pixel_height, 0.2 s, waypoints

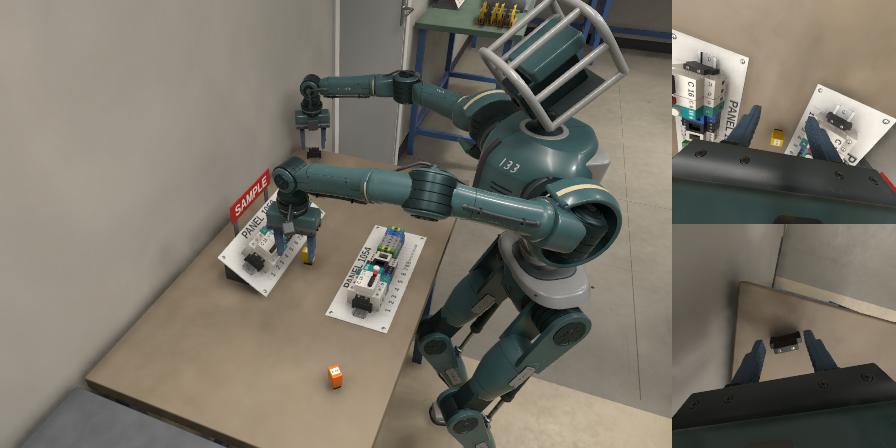R -71 869 1575, 2 100 1, 99 -2 10, 54. L -87 785 920, 0 100 0, -96 0 27, 62. Base. Camera 915, 0 61 79, 100 -1 0

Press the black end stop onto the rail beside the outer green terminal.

R312146040500500500500 L295251130
